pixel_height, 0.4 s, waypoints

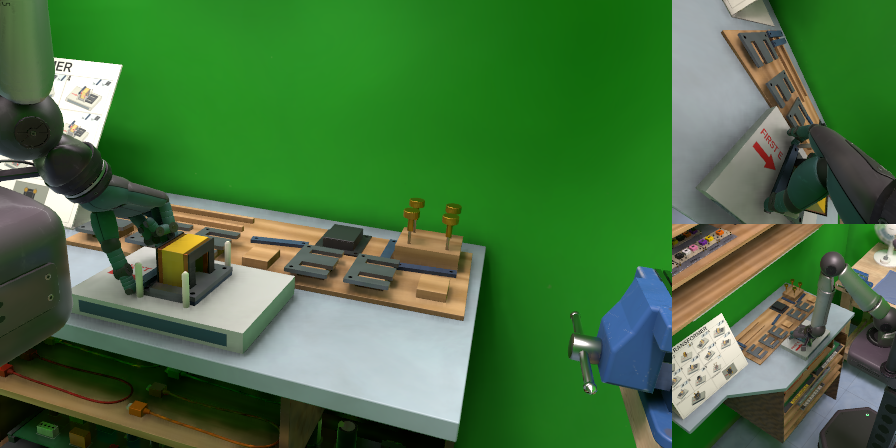R -226 316 648, 36 93 -11, 22 3 97, 96, tips 13 3 126, 23 118 118, 3 109 125, -10 40 66, -21 39 59. Base. Camera 361, 2 34 94, 100 -6 0

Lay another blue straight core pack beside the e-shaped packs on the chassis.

R146269044500500500501t505489499i500502499m500512497r500500500l500500500 B500500500
